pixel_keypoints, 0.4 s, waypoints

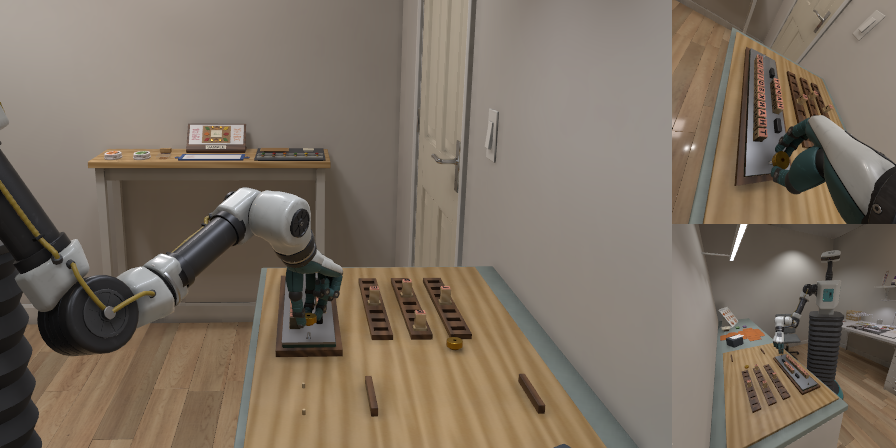R -48 154 1240, -1 97 26, 46 -23 86, 20, tips 15 28 124, 24 62 126, 6 64 125, -10 43 56, -22 42 51. Base. Camera 546, 1 -97 -26

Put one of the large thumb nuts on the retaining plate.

R471545503467649508475641498t501515496i499491497m501494498r500500500l501499500 B500500500
